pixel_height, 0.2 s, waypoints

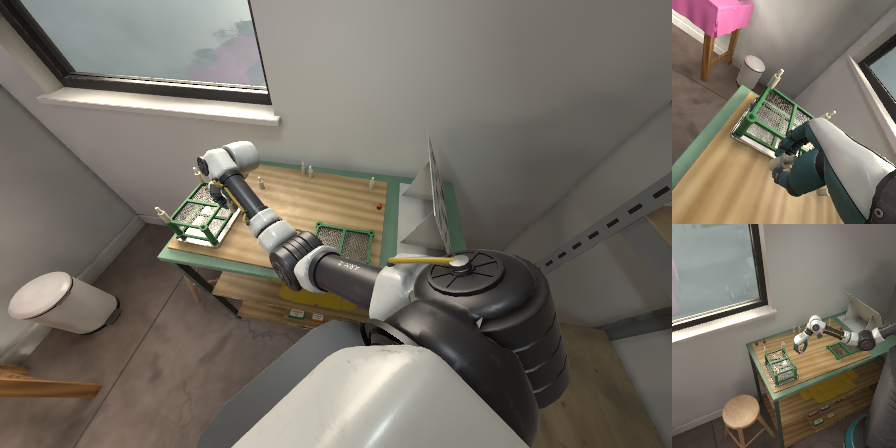R -341 540 498, 0 100 0, -96 0 29, 13, tips 15 31 124, 23 59 125, 6 58 125, -10 43 56, -22 42 51. Base. Head -40 52. Camera 705, 0 79 62, 100 -1 0

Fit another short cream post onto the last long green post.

R213209170500481500487t500510497i499495498m500494497r500500500l500500500 B500500500
